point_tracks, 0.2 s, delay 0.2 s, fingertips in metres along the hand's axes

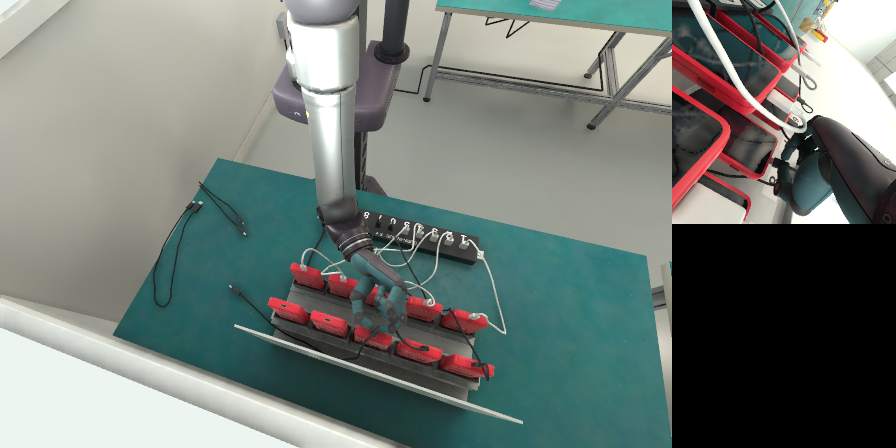R 67 184 516, -22 91 -36, 97 19 -12, 2, tips 15 33 108, 18 56 110, 7 45 62, -10 44 56, -22 41 51. Base. Camera 754, -6 -45 -89
0: (386.8, 264.1, 0.559)
1: (368.7, 330.8, 0.517)
2: (381.7, 333.9, 0.515)
3 thumb: (0.015, 0.033, 0.108)
4 index: (0.018, 0.056, 0.110)
5 middle: (0.007, 0.045, 0.062)
6 ring: (-0.010, 0.044, 0.056)
7 little: (-0.022, 0.041, 0.051)
base: (0.000, 0.000, 0.000)

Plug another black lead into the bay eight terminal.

0: (388.0, 264.3, 0.557)
1: (370.2, 331.4, 0.514)
2: (382.0, 334.3, 0.513)
3 thumb: (0.020, 0.053, 0.096)
4 index: (0.023, 0.038, 0.097)
5 middle: (0.007, 0.046, 0.062)
6 ring: (-0.010, 0.044, 0.055)
7 little: (-0.021, 0.041, 0.051)
